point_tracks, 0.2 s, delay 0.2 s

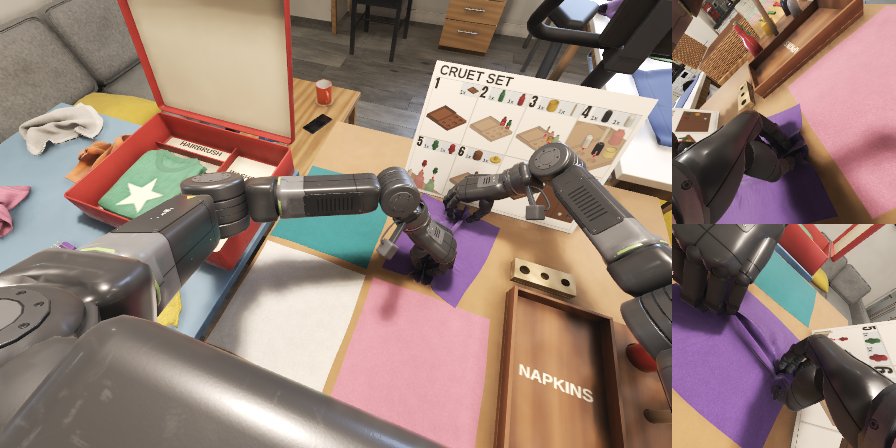R 309 -19 715, 3 55 83, -92 -31 23, 26, tips 15 27 124, 21 67 125, 4 68 125, -13 68 122, -27 70 109. L 197 96 643, 1 55 84, -92 -32 22, 10, tips 15 -34 124, 20 -58 125, 4 -61 125, -12 -55 122, -28 -57 109. Base. Head 20 54. Camera 608, -2 -55 -84
0: (479.7, 182.7, 0.615)
1: (470.3, 218.0, 0.710)
2: (451.3, 212.4, 0.721)
3: (0.015, 0.027, 0.124)
4: (0.021, 0.067, 0.125)
5: (0.004, 0.068, 0.125)
6: (-0.013, 0.068, 0.122)
7: (-0.027, 0.070, 0.109)
10: (440.3, 239.1, 0.542)
11: (417.5, 264.0, 0.646)
12: (430.9, 268.8, 0.639)
13: (0.015, -0.034, 0.124)
14: (0.020, -0.058, 0.125)
15: (0.004, -0.061, 0.125)
16: (-0.012, -0.055, 0.122)
17: (-0.028, -0.057, 0.109)
base: (0.000, 0.000, 0.000)
head: (0.351, 0.948)

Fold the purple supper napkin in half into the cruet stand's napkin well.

0: (479.5, 181.8, 0.616)
1: (468.3, 216.7, 0.711)
2: (453.0, 212.2, 0.720)
3: (0.015, 0.031, 0.124)
4: (0.021, 0.062, 0.125)
5: (0.004, 0.063, 0.125)
6: (-0.013, 0.063, 0.122)
7: (-0.027, 0.065, 0.109)
10: (440.2, 239.0, 0.542)
11: (419.6, 264.7, 0.644)
12: (428.6, 267.9, 0.640)
13: (0.016, -0.049, 0.120)
14: (0.020, -0.050, 0.123)
15: (0.004, -0.056, 0.124)
16: (-0.012, -0.054, 0.122)
17: (-0.028, -0.056, 0.109)
head: (0.348, 0.948)
